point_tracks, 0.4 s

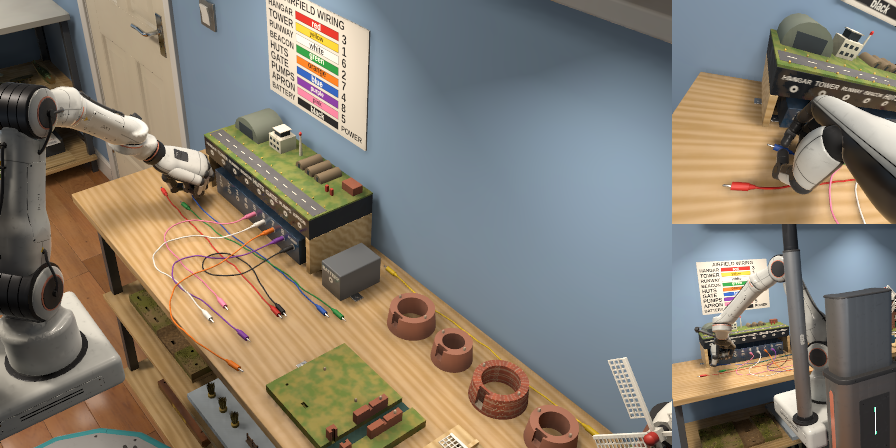R -399 -92 2092, -6 61 79, 98 -11 17, 0, tips 25 51 154, 26 77 157, 9 62 92, -14 58 82, -30 58 74. Base. Camera 1181, 0 -81 -59
0: (186.6, 160.2, 1.997)
1: (186.9, 189.9, 2.090)
2: (194.3, 189.2, 2.093)
3: (0.025, 0.051, 0.154)
4: (0.026, 0.077, 0.157)
5: (0.009, 0.062, 0.092)
6: (-0.014, 0.058, 0.082)
7: (-0.030, 0.058, 0.074)
base: (0.000, 0.000, 0.000)

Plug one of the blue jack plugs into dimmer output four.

0: (179.9, 148.7, 1.973)
1: (184.9, 178.5, 2.069)
2: (192.3, 178.3, 2.069)
3: (0.025, 0.056, 0.152)
4: (0.028, 0.071, 0.154)
5: (0.009, 0.064, 0.089)
6: (-0.015, 0.060, 0.080)
7: (-0.030, 0.059, 0.072)
